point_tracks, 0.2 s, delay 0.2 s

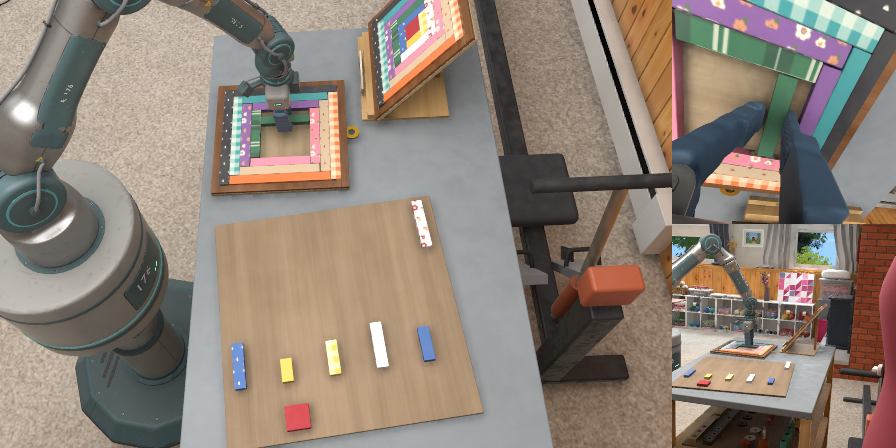R -118 -251 1444, 4 41 91, -4 -91 41, 25. Base. Camera 1163, -4 -48 -88
0: (277.0, 81.4, 1.335)
1: (283.6, 121.9, 1.435)
2: (283.4, 105.3, 1.454)
base: (0.000, 0.000, 0.000)

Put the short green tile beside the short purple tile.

0: (276.1, 74.4, 1.320)
1: (282.6, 118.2, 1.415)
2: (282.6, 102.3, 1.437)
